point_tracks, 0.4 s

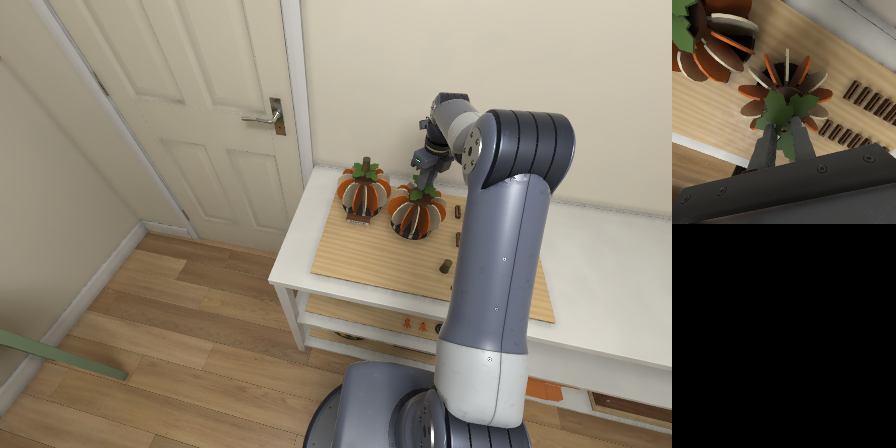R 254 -115 807, 1 61 79, 86 -41 31, 21. Base. Camera 1588, 0 -61 -79
0: (436.0, 147.5, 0.713)
1: (418.9, 185.0, 0.801)
2: (430.0, 179.7, 0.814)
base: (0.000, 0.000, 0.000)

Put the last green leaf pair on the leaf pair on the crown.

0: (435.7, 147.2, 0.721)
1: (419.3, 184.0, 0.811)
2: (429.3, 179.2, 0.822)
